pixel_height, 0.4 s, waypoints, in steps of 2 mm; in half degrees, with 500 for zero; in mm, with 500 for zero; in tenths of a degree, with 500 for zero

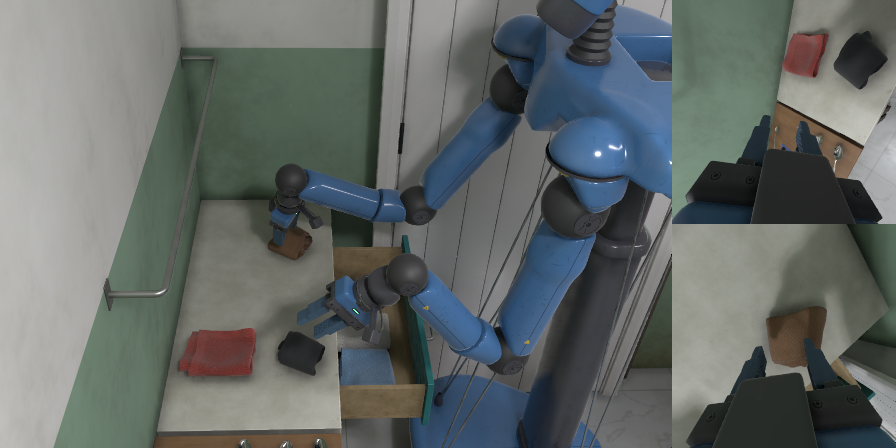R -110 1154 1442, -10 94 32, 45 -24 86, 55. L -28 994 960, -77 64 6, 64 77 3, 39. Base. Camera 2014, 1 62 79, 100 -2 0

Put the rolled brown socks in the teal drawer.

R283230430501500500500 L311323510 B500500500
